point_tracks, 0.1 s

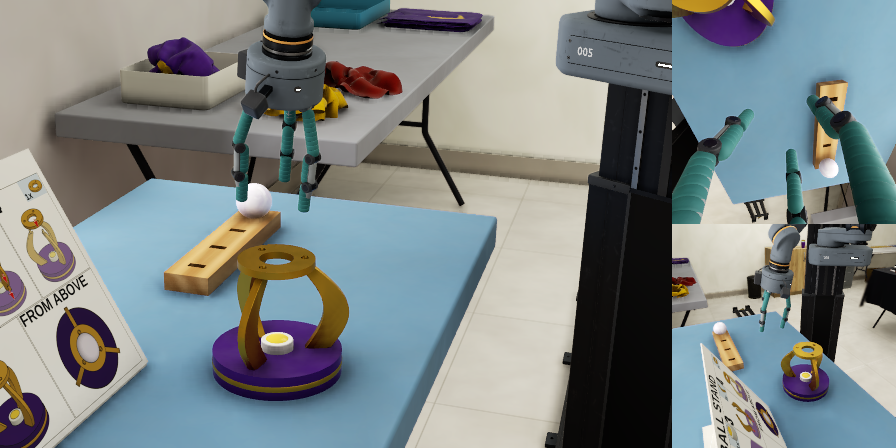R -80 -47 1418, -9 86 50, -94 10 -34, 82. Camera 614, 2 -94 -34
0: (281.9, 107.4, 1.358)
1: (311.6, 185.2, 1.435)
2: (239.6, 191.7, 1.401)

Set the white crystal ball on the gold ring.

0: (284.0, 103.9, 1.400)
1: (308.1, 175.4, 1.487)
2: (242.4, 186.2, 1.441)
